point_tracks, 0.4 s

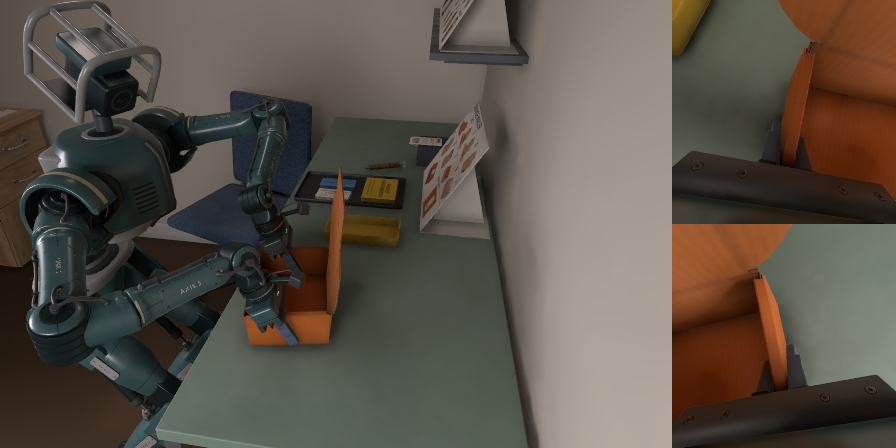R -88 226 1022, 43 78 46, 2 50 -87, 9. L -95 108 1232, 41 79 46, 2 49 -87, 9. Base. Camera 1506, 0 -87 -50
0: (262.3, 292.2, 0.967)
1: (292.0, 329.7, 1.035)
2: (291.2, 339.6, 1.010)
10: (273.0, 229.0, 1.177)
11: (295.9, 270.9, 1.219)
12: (296.4, 264.1, 1.244)
base: (0.000, 0.000, 0.000)

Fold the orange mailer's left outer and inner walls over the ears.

0: (263.1, 300.3, 0.970)
1: (292.8, 332.7, 1.050)
2: (291.4, 351.6, 1.003)
10: (274.2, 237.3, 1.188)
11: (297.0, 281.4, 1.220)
12: (298.2, 268.5, 1.266)
